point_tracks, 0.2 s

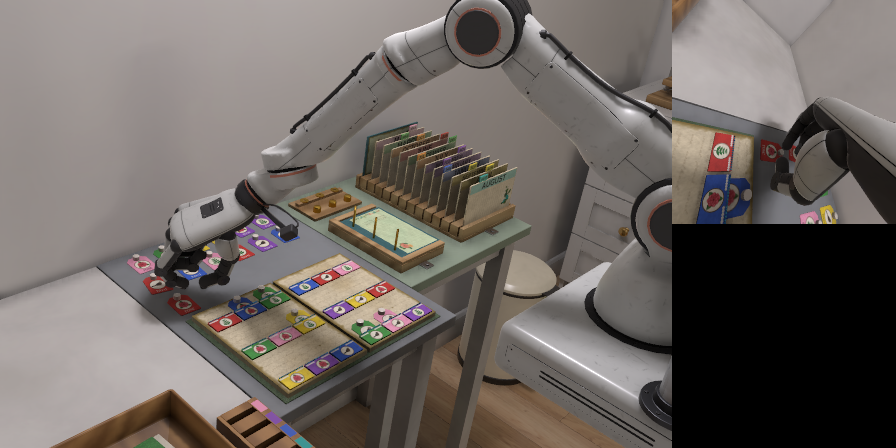R -255 112 1395, -23 77 59, -94 -2 -34, 4, tips 24 48 155, 25 86 157, 9 61 105, -14 57 94, -30 55 84. Base. Camera 825, 9 -87 -48
0: (200.6, 234.0, 1.324)
1: (198.9, 285.3, 1.399)
2: (185.4, 285.5, 1.391)
3: (0.024, 0.048, 0.155)
4: (0.025, 0.086, 0.157)
5: (0.009, 0.061, 0.105)
6: (-0.014, 0.057, 0.094)
7: (-0.030, 0.055, 0.084)
base: (0.000, 0.000, 0.000)

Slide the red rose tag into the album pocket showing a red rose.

0: (186.8, 239.7, 1.335)
1: (184.8, 290.7, 1.409)
2: (171.5, 290.7, 1.401)
3: (0.024, 0.049, 0.155)
4: (0.025, 0.085, 0.157)
5: (0.009, 0.062, 0.105)
6: (-0.014, 0.057, 0.093)
7: (-0.031, 0.056, 0.084)
